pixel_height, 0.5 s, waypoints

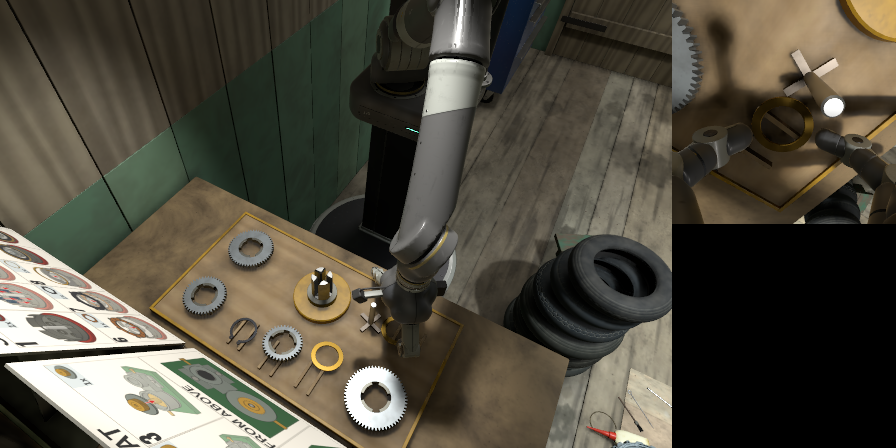R 141 821 410, -1 100 0, -9 0 100, 58, tips 0 -42 166, 30 125 157, 0 39 168, -30 125 157. Camera 861, 1 77 63, 100 -2 0

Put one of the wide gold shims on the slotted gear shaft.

R397327030500499499496t500502499i500500500m500497498r500500500
